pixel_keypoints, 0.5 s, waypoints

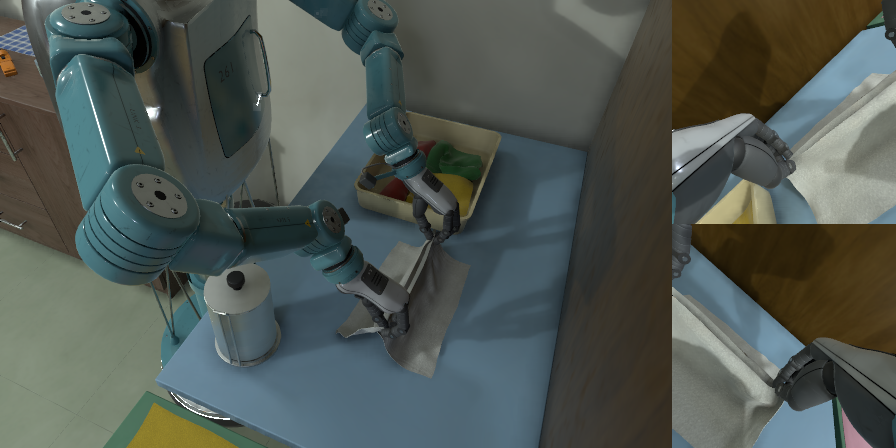R 79 164 849, 5 71 70, 90 28 -34, 0, tips 14 48 120, 21 54 124, 4 54 124. L 184 21 995, 3 75 66, -89 -28 36, 0, tips 17 -45 121, 21 -59 125, 4 -58 124. Base. Camera 1582, 0 -72 -70

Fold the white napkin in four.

R559539460549612463560620462t503516492i499485493m500494497 L607406462595482468605486468t501481491i499516494m500507497 B500500500
